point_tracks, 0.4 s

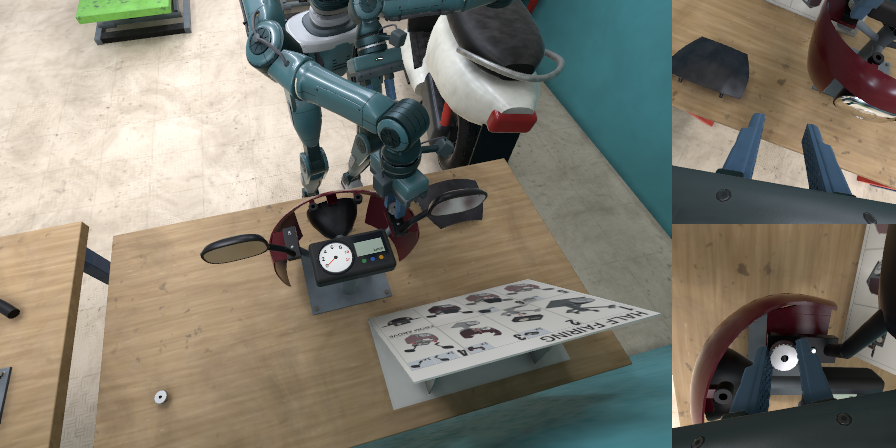R 120 -35 663, 9 55 83, 52 68 -51, 24. L 108 -259 743, 24 88 40, -92 34 -19, 36. Base. Camera 786, 1 -48 -88
0: (397.9, 165.1, 0.563)
1: (387.4, 199.0, 0.674)
2: (400.5, 213.1, 0.652)
10: (372.1, 52.6, 0.695)
11: (371.3, 113.2, 0.737)
12: (393.2, 106.6, 0.748)
base: (0.000, 0.000, 0.000)

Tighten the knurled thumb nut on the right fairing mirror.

0: (396.7, 164.6, 0.564)
1: (395.1, 198.2, 0.673)
2: (390.3, 213.1, 0.654)
10: (371.9, 52.6, 0.695)
11: (371.1, 113.3, 0.737)
12: (393.0, 106.7, 0.748)
